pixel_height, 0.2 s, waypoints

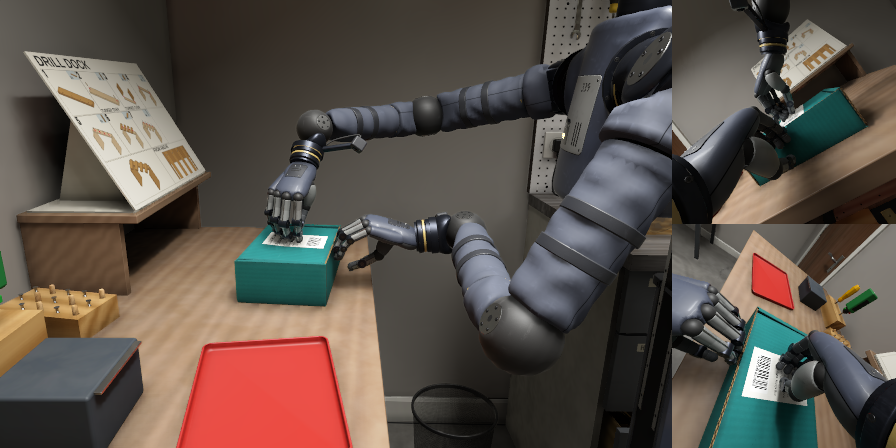R -71 269 893, -3 100 -3, -35 -4 -94, 6, tips 5 36 122, 21 57 125, 4 58 125, -13 59 122, -27 62 109. L 20 309 872, -71 70 8, 70 71 -8, 18, tips 15 -29 124, 21 -65 125, 4 -60 124, -12 -65 122, -27 -67 109. Base. Camera 339, 0 27 96, 100 0 0

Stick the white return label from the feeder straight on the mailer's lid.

R311239057501500497510t510492503i500502501m500500500r500499500l500498500 L343258026500500499505t500500500i500500500m500491503r500501500 B500500500
